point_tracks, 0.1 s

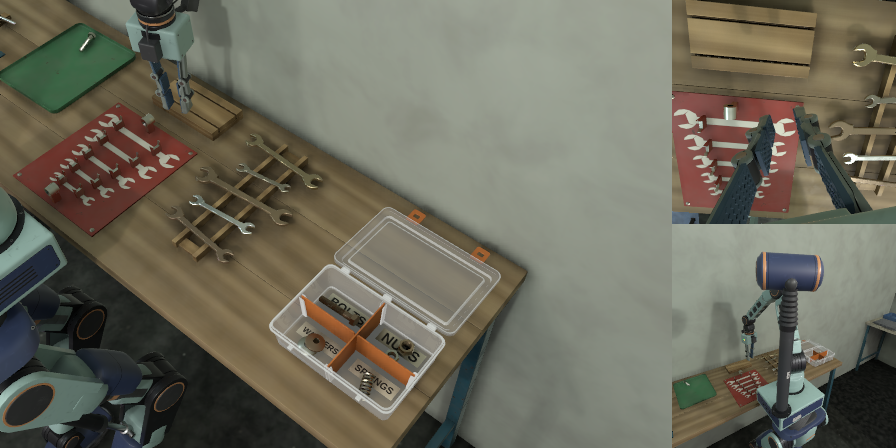R -303 -237 1368, 0 62 78, 95 25 -20, 26. Base. Camera 1851, 0 -62 -79
0: (163.3, 46.9, 1.274)
1: (164.3, 95.7, 1.372)
2: (186.4, 100.8, 1.363)
base: (0.000, 0.000, 0.000)

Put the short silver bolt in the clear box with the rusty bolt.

0: (147.1, 31.7, 1.301)
1: (149.1, 80.4, 1.400)
2: (170.7, 85.4, 1.391)
